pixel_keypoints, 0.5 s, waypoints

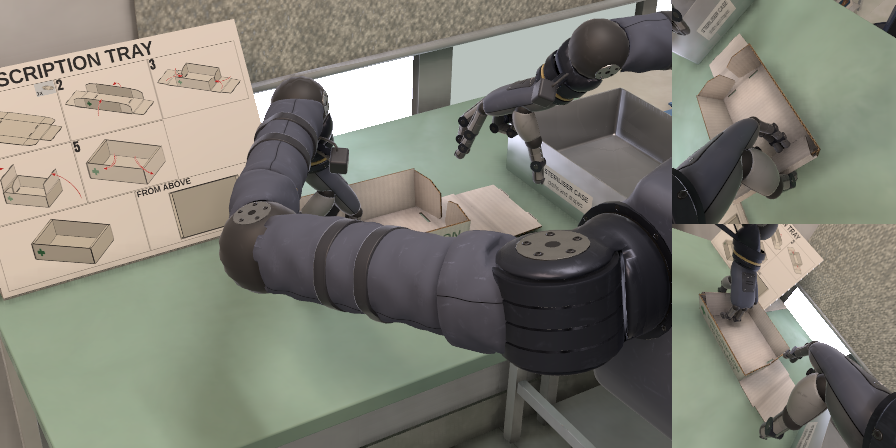R 223 -85 1503, -3 82 57, -81 -35 47, 96, tips 15 -12 123, 24 104 125, 6 106 125, -10 41 67, -22 39 60. L -30 41 1505, -39 86 32, -81 -15 -57, 35, tips 15 -25 123, 23 -74 125, 6 -75 125, -10 -40 61, -21 -40 56. Base. Camera 882, -1 -84 -54

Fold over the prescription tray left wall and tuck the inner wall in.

R672288500699427500625385500t501500500i500502499m500500500r500500500l500500500 L493426490463544503484543493t501481496i499512498m500514496r499499499l500500499 B500500500
